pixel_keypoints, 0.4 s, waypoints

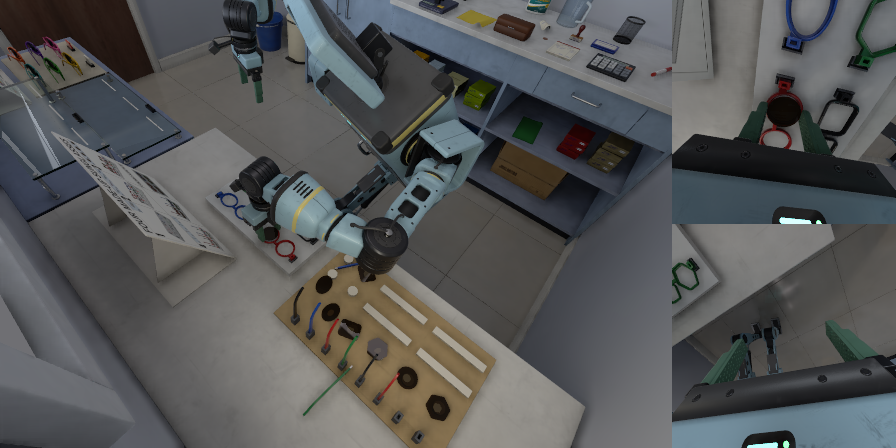R -263 -421 1036, -6 60 80, -52 -70 49, 110. L -183 19 913, -6 61 79, 67 -56 48, 45. Base. Camera 793, 6 -60 -80

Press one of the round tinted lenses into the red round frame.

R409239500 L428468506441502503425519507
